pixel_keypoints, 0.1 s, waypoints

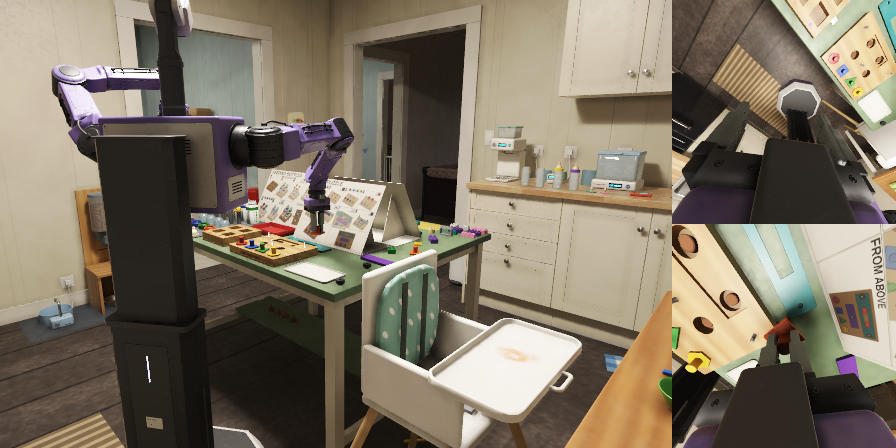R -74 16 1710, 0 98 22, 89 -10 44, 19. L -600 -324 1613, 0 97 23, 98 4 -18, 94. Base. Camera 504, 0 -97 -22

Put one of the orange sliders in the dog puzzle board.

R467458514465502516470502511 L338321500 B499500500
